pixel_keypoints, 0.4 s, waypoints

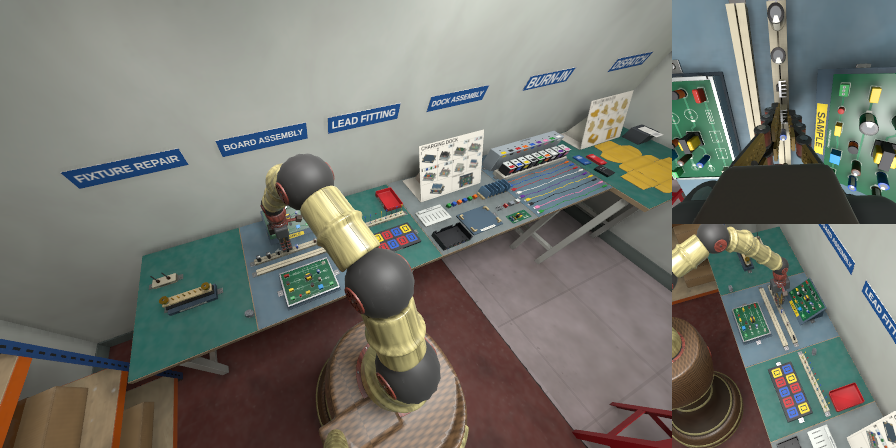R -225 99 1046, 0 61 79, -37 -73 57, 11. Base. Camera 1745, 0 -61 -79

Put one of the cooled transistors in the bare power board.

R447506477452532483451528476 B500500500
